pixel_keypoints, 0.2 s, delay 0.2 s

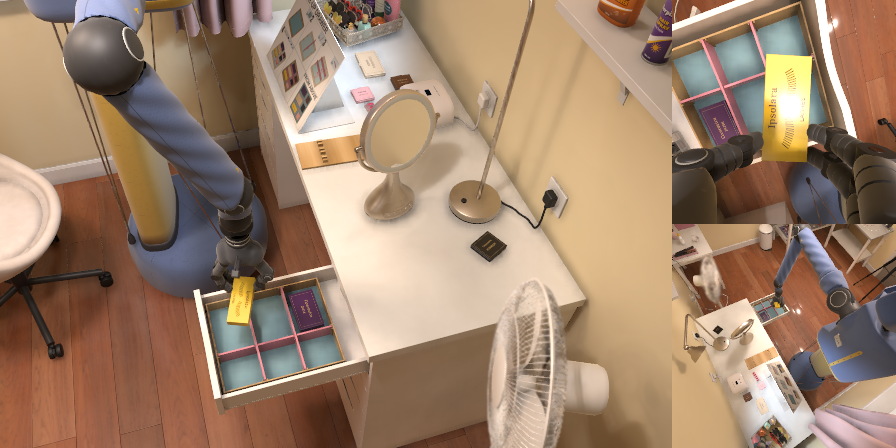R -234 151 1648, -4 64 76, -100 -9 3, 48, tips 0 -35 176, 15 36 178, -15 36 178. Base. Camera 1558, 2 -63 -77

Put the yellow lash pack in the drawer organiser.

R392571510402601519382606510t500521494i500482495m500481495 B500500500
